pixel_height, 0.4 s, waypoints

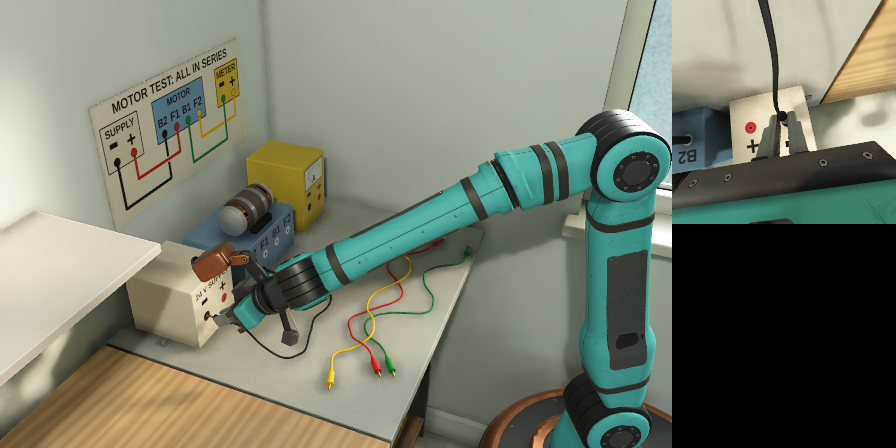R -220 788 941, -72 62 32, -40 1 -92, 11. Camera 854, 0 52 85, 100 0 0

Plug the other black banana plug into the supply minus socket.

R213313066500500500489
